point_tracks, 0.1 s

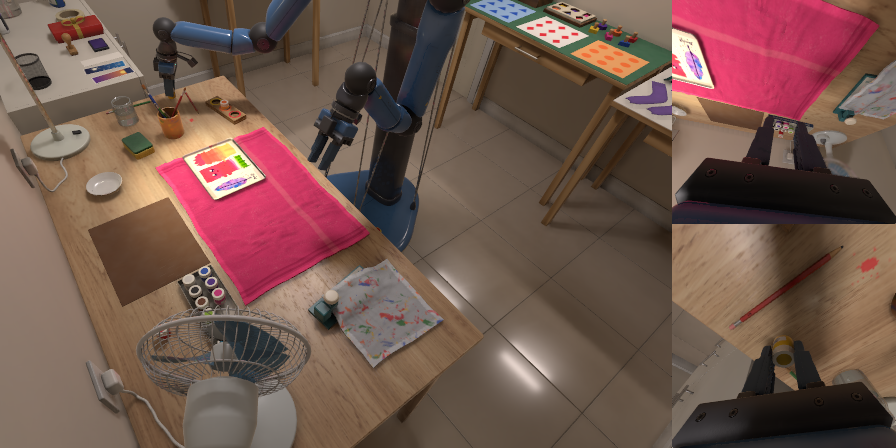R -614 -495 1495, -23 65 73, 13 76 -64, 29. L -44 -159 1031, -46 82 35, 69 58 -44, 30. Base. Camera 1656, 5 -64 -76
0: (166.6, 58.5, 1.407)
1: (169.9, 85.5, 1.510)
2: (168.2, 92.8, 1.479)
10: (339.4, 117.8, 0.988)
11: (324.3, 165.5, 1.020)
12: (311.3, 155.6, 1.042)
base: (0.000, 0.000, 0.000)

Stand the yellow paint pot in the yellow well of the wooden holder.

0: (173.7, 55.7, 1.398)
1: (176.5, 83.4, 1.499)
2: (175.1, 90.0, 1.471)
10: (339.6, 117.8, 0.988)
11: (324.5, 165.5, 1.020)
12: (311.5, 155.6, 1.042)
